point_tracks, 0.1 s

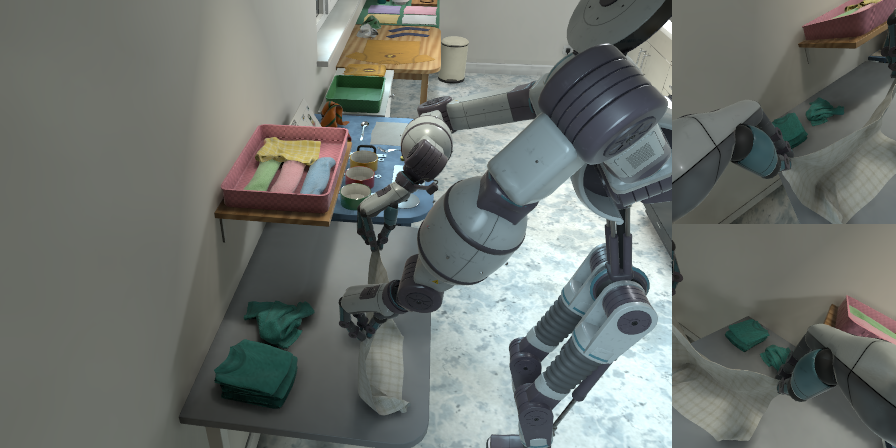R 104 52 1495, -3 91 41, -100 0 -7, 0, tips 20 50 154, 29 63 155, 6 59 153. L 62 227 1236, 2 72 69, 94 23 -27, 0, tips 20 -49 153, 31 -61 155, 6 -60 154. Base. Camera 1892, -1 -83 -56
0: (377.7, 200.2, 1.446)
1: (378.7, 242.9, 1.496)
2: (371.1, 242.9, 1.494)
3: (0.020, 0.050, 0.154)
4: (0.029, 0.063, 0.155)
5: (0.006, 0.059, 0.153)
10: (364.3, 292.8, 1.153)
11: (367.9, 329.6, 1.233)
12: (359.1, 327.0, 1.238)
13: (0.020, -0.049, 0.153)
14: (0.031, -0.061, 0.155)
15: (0.006, -0.060, 0.154)
base: (0.000, 0.000, 0.000)

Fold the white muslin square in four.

0: (374.5, 204.9, 1.456)
1: (373.5, 247.1, 1.506)
2: (365.8, 246.8, 1.504)
3: (0.025, 0.083, 0.138)
4: (0.029, 0.039, 0.145)
5: (0.007, 0.053, 0.149)
10: (360.2, 297.3, 1.162)
11: (361.7, 333.5, 1.243)
12: (352.8, 330.6, 1.248)
13: (0.025, -0.082, 0.138)
14: (0.028, -0.039, 0.145)
15: (0.007, -0.050, 0.148)
